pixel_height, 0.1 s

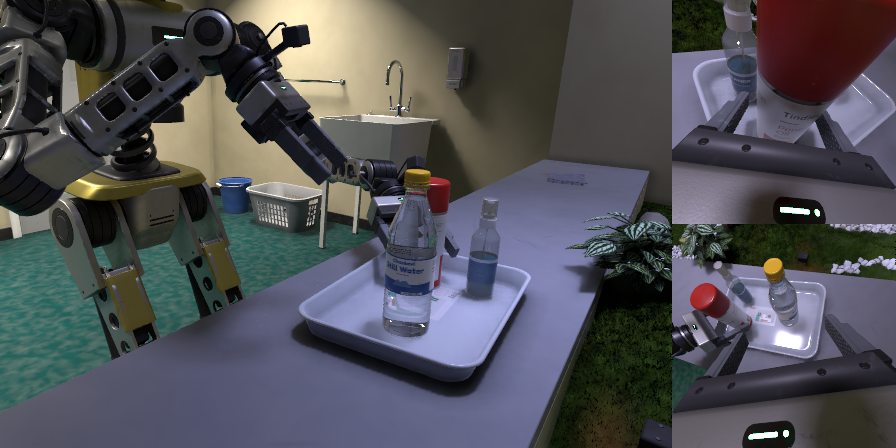R -6 100 603, 71 69 -13, -18 0 -98, 108. L 155 260 733, 33 43 -84, -93 0 -36, 92. Camera 321, 1 28 96, 100 -3 0

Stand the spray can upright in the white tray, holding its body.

R328163220 L424250061500500500500
